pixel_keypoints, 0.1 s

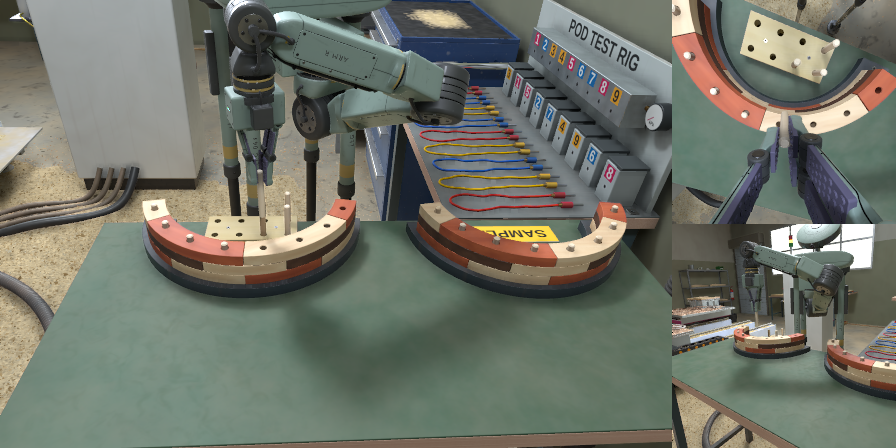R -132 -89 872, -4 81 58, 92 -20 34, 9. Base. Camera 636, 4 -82 -58

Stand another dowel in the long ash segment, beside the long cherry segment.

R420356488418454489430451486 B500500500
